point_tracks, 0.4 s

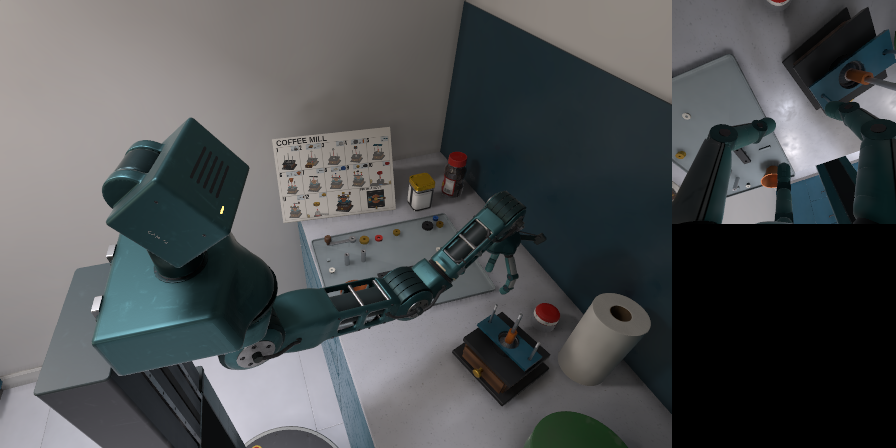R 379 121 1005, -3 79 62, -59 49 -65, 79, tips 0 -20 153, 53 31 152, -53 30 152. Base. Camera 991, -4 -73 -68
0: (499.1, 234.3, 0.931)
1: (492.1, 260.3, 1.037)
2: (478.7, 282.3, 0.974)
3: (0.000, -0.020, 0.153)
4: (0.053, 0.031, 0.152)
5: (-0.053, 0.030, 0.152)
base: (0.000, 0.000, 0.000)

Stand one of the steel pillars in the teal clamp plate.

0: (455.9, 226.7, 0.988)
1: (450.0, 252.9, 1.089)
2: (443.9, 270.6, 1.037)
4: (0.036, 0.021, 0.152)
5: (-0.035, 0.021, 0.152)
base: (0.000, 0.000, -0.001)
